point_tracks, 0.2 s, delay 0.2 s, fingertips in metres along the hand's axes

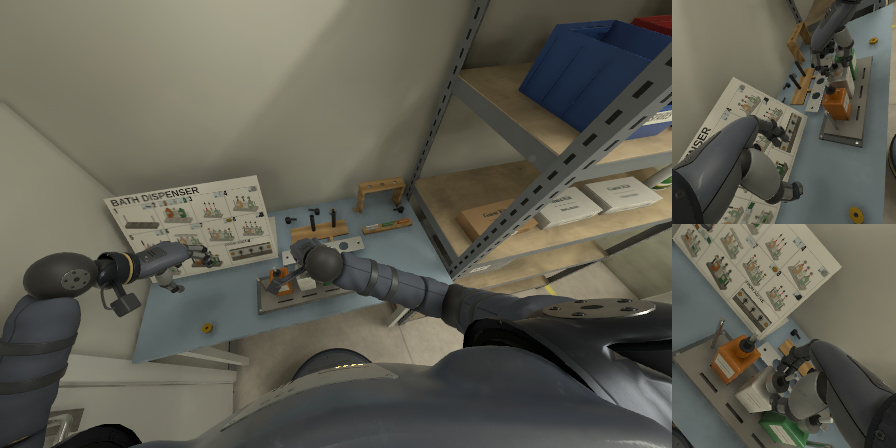R -90 122 644, 0 57 82, -51 -70 49, 32, tips 16 25 124, 23 72 125, 6 72 125, -10 41 65, -21 39 59. L -351 125 550, 0 57 82, -52 70 -49, 62, tips 15 -8 125, 24 -85 125, 6 -85 125, -10 -40 66, -21 -39 60. Base. Camera 738, 0 -58 -82
0: (298.2, 244.8, 0.546)
1: (307.9, 272.8, 0.631)
2: (299.8, 258.3, 0.657)
3 thumb: (0.016, 0.025, 0.124)
4 index: (0.023, 0.072, 0.125)
5 middle: (0.006, 0.072, 0.125)
6 ring: (-0.010, 0.041, 0.065)
7 little: (-0.021, 0.039, 0.059)
10: (160.9, 250.8, 0.452)
11: (177.7, 287.8, 0.530)
12: (205.5, 260.7, 0.570)
13 thumb: (0.015, -0.008, 0.125)
14 index: (0.024, -0.085, 0.125)
15 middle: (0.006, -0.085, 0.125)
16 ring: (-0.010, -0.040, 0.066)
17 little: (-0.021, -0.039, 0.060)
base: (0.000, 0.000, 0.000)

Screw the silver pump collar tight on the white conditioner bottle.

0: (298.3, 244.6, 0.547)
1: (306.9, 268.5, 0.639)
2: (301.1, 261.9, 0.651)
3 thumb: (0.018, 0.056, 0.112)
4 index: (0.021, 0.053, 0.120)
5 middle: (0.006, 0.055, 0.119)
6 ring: (-0.010, 0.041, 0.062)
7 little: (-0.020, 0.040, 0.055)
10: (160.9, 250.7, 0.452)
11: (177.8, 287.6, 0.530)
12: (205.4, 260.7, 0.570)
13 thumb: (0.015, -0.009, 0.125)
14 index: (0.024, -0.086, 0.125)
